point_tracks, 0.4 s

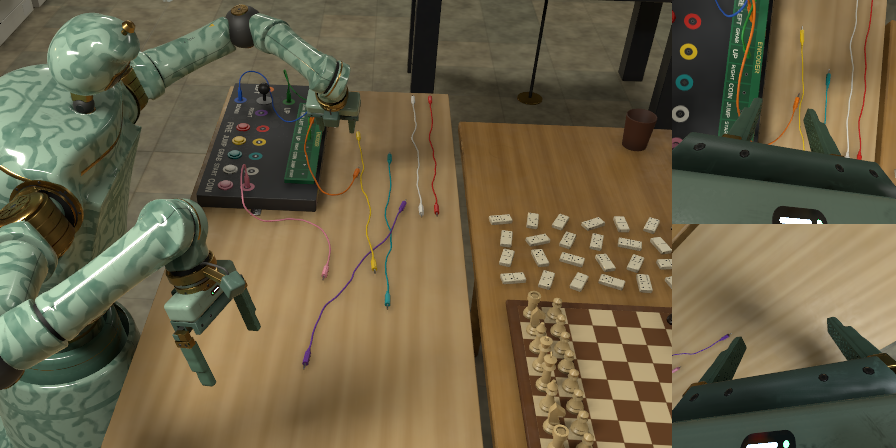R -153 180 1162, 31 84 45, -45 54 -71, 110. L 2 -222 1824, 7 36 93, 99 10 -12, 57. Base. Camera 1840, 1 -80 -60
0: (197.2, 280.9, 1.108)
1: (252.6, 319.8, 1.208)
2: (203.5, 378.9, 1.116)
10: (331.9, 98.1, 1.712)
11: (352.9, 126.4, 1.819)
12: (319.1, 123.4, 1.828)
base: (0.000, 0.000, 0.000)

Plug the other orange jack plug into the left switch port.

0: (197.3, 281.0, 1.108)
1: (252.7, 319.9, 1.208)
2: (203.7, 379.0, 1.116)
10: (350.9, 149.6, 1.758)
11: (370.5, 152.0, 1.875)
12: (337.4, 150.3, 1.881)
